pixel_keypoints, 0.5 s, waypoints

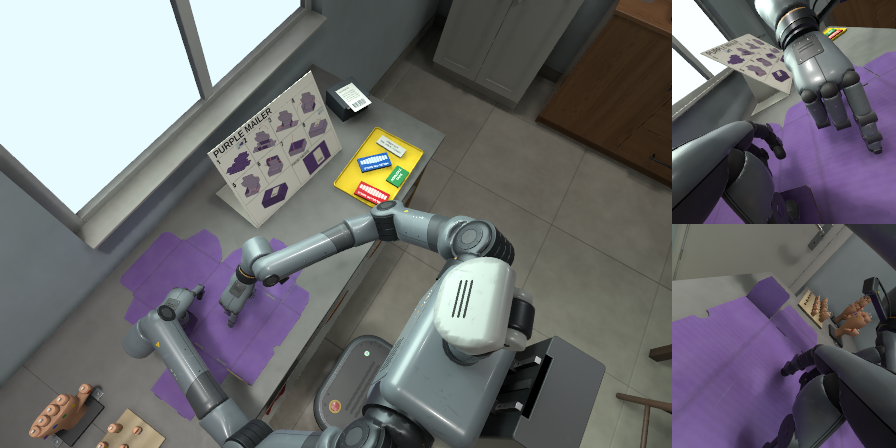R -278 239 1220, -18 40 90, -55 72 -43, 69, tips 17 -13 122, 28 100 125, 6 44 75, -13 40 67. L -402 235 1187, -2 33 94, -26 91 -32, 32, tips 17 -13 110, 27 -80 111, 6 -44 75, -13 -40 67. Camera 1232, 6 -44 -90

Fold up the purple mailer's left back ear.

R403609515413608511397638518t502511503i499488502m500500500r500500500 L348612527358633526364611523t500499500i501500501m500500500r500500500
